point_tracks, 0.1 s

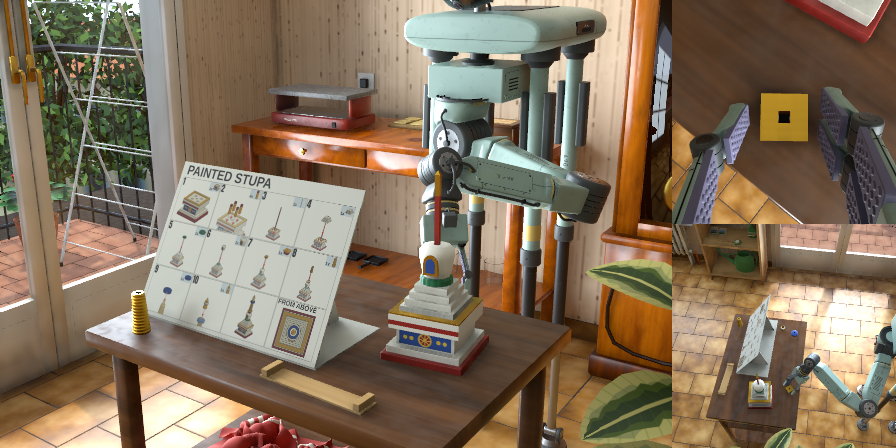R 208 130 1521, 3 97 -23, -100 2 -2, 54. Base. Camera 606, -2 -96 -29
0: (442.9, 230.2, 1.549)
1: (466.4, 292.4, 1.522)
2: (426.8, 293.4, 1.521)
base: (0.000, 0.000, 0.000)

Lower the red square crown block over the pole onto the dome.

0: (443.0, 230.1, 1.548)
1: (455.7, 292.6, 1.522)
2: (437.5, 293.1, 1.521)
